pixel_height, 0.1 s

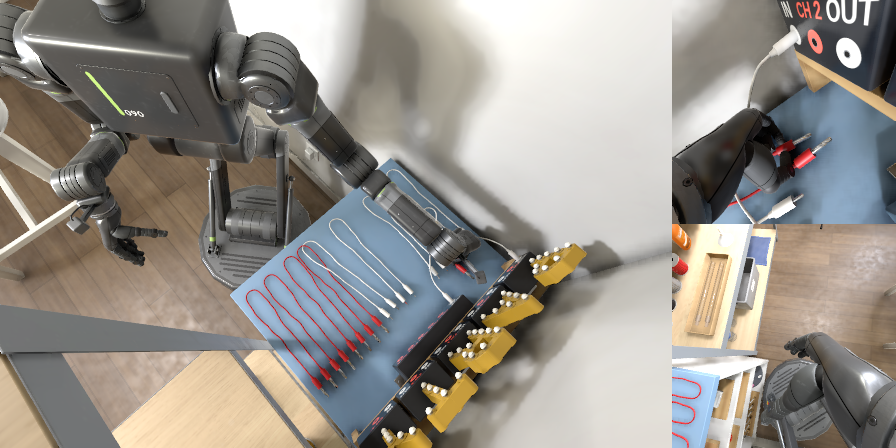R -443 819 239, 69 72 -12, -68 58 -45, 96, tips 15 -12 123, 21 106 124, 4 106 125, -13 107 122, -28 104 102. L 396 945 254, 9 99 -13, -80 0 -60, 1, tips 18 -34 106, 19 -57 107, 7 -44 72, -10 -40 64, -21 -39 58. Base. Camera 940, 3 94 35, 100 -3 0

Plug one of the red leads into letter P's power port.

R150247122t500500500i500500500m500500500r500500500l500500500 L459256000500500500499t501488495i502510494m500500497r500500497l501500498 B500500500
